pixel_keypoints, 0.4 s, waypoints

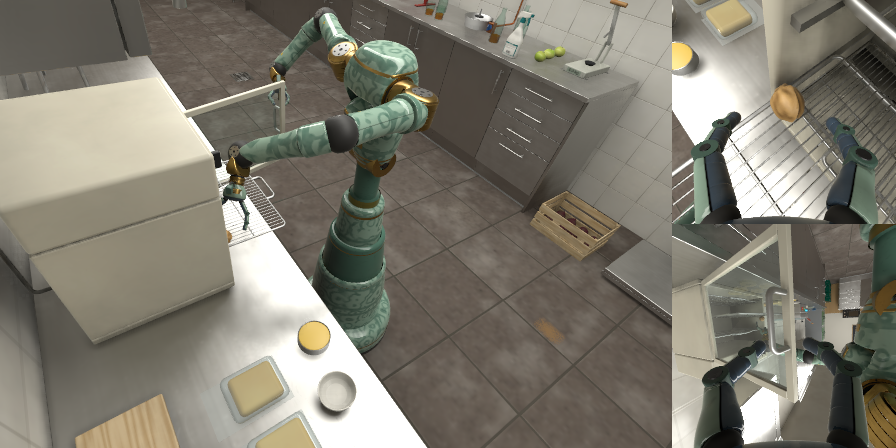R -208 -444 1374, 10 90 -42, 99 -3 16, 29, tips 0 -20 96, 0 20 97. L -263 -2 922, -19 98 2, -98 -19 2, 69, tips 0 40 97, 0 -40 98. Camera 844, 9 -71 -70

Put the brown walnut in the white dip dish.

R442283500438319501449319499t500500500i500500500 L399444501378512501402519502t500490499i500518499
